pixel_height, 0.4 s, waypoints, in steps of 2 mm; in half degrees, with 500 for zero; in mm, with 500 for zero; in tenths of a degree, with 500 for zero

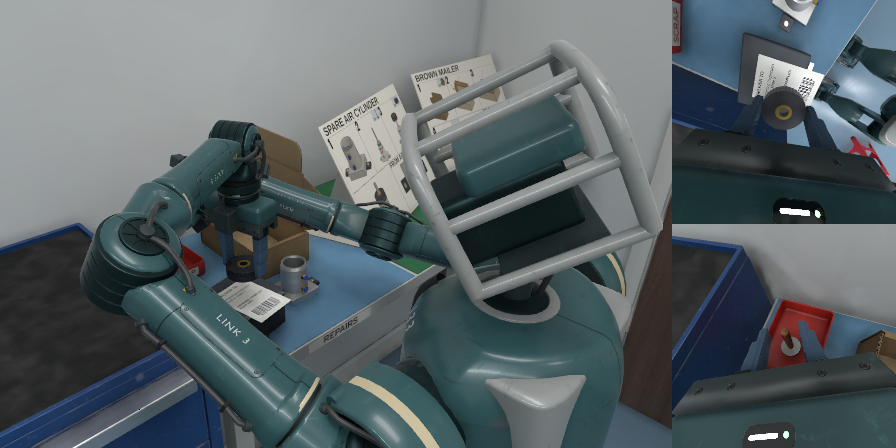R -343 542 976, -74 64 21, 26 -2 97, 40. L -147 492 780, 0 100 0, 85 0 -53, 57. Base. Camera 1493, 0 47 88, 100 -1 0

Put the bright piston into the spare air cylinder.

R213201512498515498510 L243262501500500500490 B500500500
